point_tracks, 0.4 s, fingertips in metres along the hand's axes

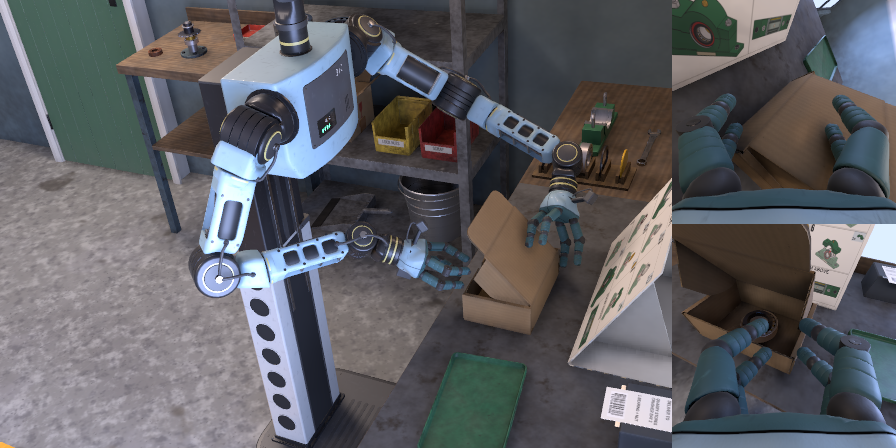R 259 98 1679, 95 29 7, -9 50 -86, 31, tips 18 -24 131, 19 24 131, -19 23 131, -19 -23 131. L 468 57 1728, -23 91 -34, -77 -39 -50, 100, tips 18 58 131, 19 -58 131, -19 -58 131, -19 58 131. Base. Camera 1160, -13 -82 -55
0: (404.6, 253.3, 1.671)
1: (458.5, 263.2, 1.701)
2: (459.6, 276.6, 1.657)
3 thumb: (0.018, -0.024, 0.131)
4 index: (0.019, 0.024, 0.131)
5 middle: (-0.019, 0.023, 0.131)
6 ring: (-0.019, -0.023, 0.131)
10: (560.3, 199.4, 1.769)
11: (534.6, 239.2, 1.698)
12: (570.1, 259.8, 1.759)
13 thumb: (0.018, 0.058, 0.131)
14 index: (0.019, -0.058, 0.131)
15 middle: (-0.019, -0.058, 0.131)
16 ring: (-0.019, 0.058, 0.131)
base: (0.000, 0.000, 0.000)

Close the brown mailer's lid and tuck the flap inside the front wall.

0: (401.0, 232.2, 1.686)
1: (452.7, 250.6, 1.715)
2: (455.0, 256.2, 1.664)
3 thumb: (0.018, -0.024, 0.132)
10: (560.3, 199.3, 1.769)
11: (534.4, 239.1, 1.699)
12: (570.1, 259.7, 1.759)
13 thumb: (0.019, 0.058, 0.132)
